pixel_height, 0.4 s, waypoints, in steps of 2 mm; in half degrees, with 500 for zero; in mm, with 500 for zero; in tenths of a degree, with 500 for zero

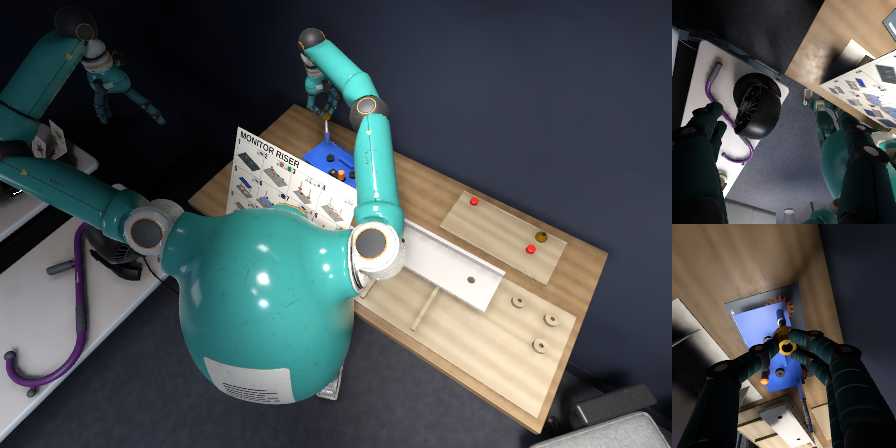R -61 835 956, 9 100 1, 83 -8 56, 9, tips 0 -13 145, 12 13 146, -12 14 147. L -535 660 749, 1 100 -1, 99 -1 -14, 126, tips 0 75 145, 12 -74 147, -12 -74 147. Base. Camera 1876, -2 84 54, 100 3 0

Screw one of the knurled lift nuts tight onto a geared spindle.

R324110518500556500491t500511496i500493498m500490497 L131116608 B500500500
